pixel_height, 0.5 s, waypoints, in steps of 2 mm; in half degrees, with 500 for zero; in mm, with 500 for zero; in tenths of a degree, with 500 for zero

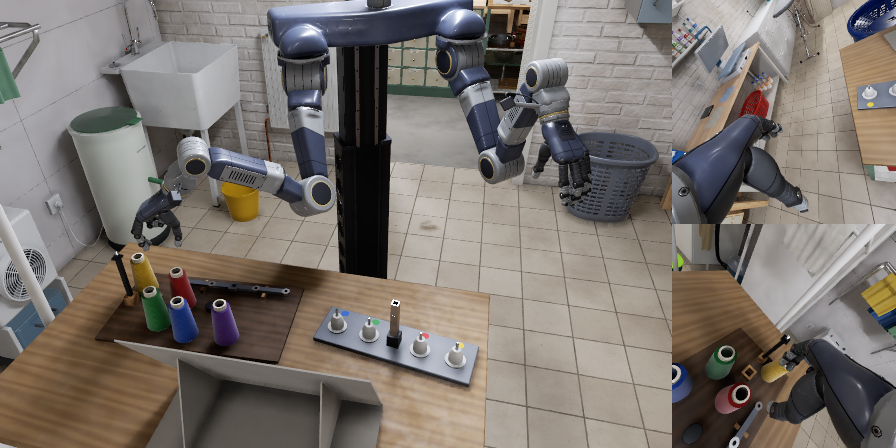R -431 710 968, 1 100 0, -100 1 -4, 56, tips 15 11 125, 24 82 126, 6 82 126, -10 40 66, -21 39 60. L 447 592 973, 0 100 0, -26 0 97, 96, tips 15 12 123, 21 -106 124, 4 -106 125, -13 -107 122, -28 -104 102. Base. Camera 1756, -2 57 82, 100 4 0

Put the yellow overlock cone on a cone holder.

R133245510500528501499i500499500m500500500r500500500l500500499 L550185582 B500500500
